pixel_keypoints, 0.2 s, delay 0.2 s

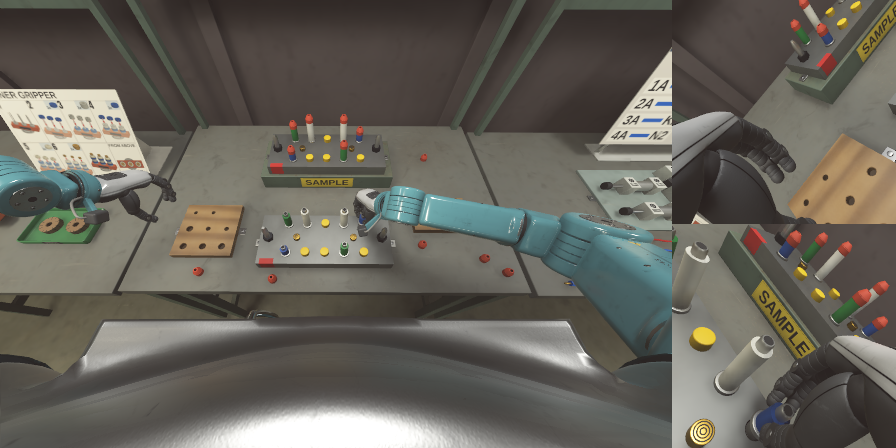R 80 -18 654, -3 50 86, -34 -82 47, 14, tips 15 33 124, 24 62 125, 6 62 124. L -421 -41 537, 0 50 87, -23 84 -49, 45, tips 15 -16 124, 24 -77 125, 7 -77 125. Base. Head 0 60. Camera 636, 0 -50 -87

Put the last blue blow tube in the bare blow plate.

R532457527527497528524489518t500513496i499494498m500494498 L283421500317488503332459497t500500500i500500500m500500500 B500500500
